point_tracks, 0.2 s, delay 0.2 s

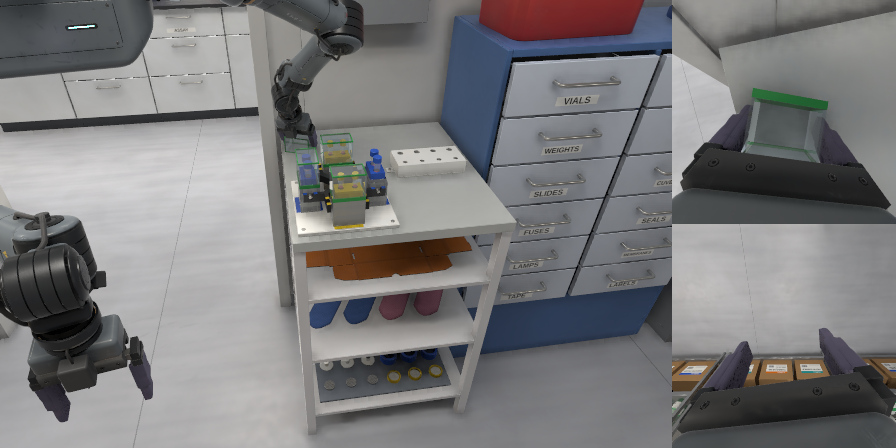R -307 230 617, 1 81 59, 95 -19 24, 94. L -113 -261 1473, 14 45 88, 96 16 -23, 83. Base. Camera 679, -1 -81 -59
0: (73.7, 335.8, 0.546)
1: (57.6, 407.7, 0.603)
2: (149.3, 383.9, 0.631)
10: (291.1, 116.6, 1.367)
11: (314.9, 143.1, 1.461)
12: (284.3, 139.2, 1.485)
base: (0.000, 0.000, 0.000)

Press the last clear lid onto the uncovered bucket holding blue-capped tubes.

0: (73.6, 335.6, 0.546)
1: (57.5, 407.5, 0.603)
2: (149.2, 383.7, 0.631)
10: (290.8, 113.1, 1.360)
11: (313.2, 139.7, 1.455)
12: (285.5, 136.3, 1.476)
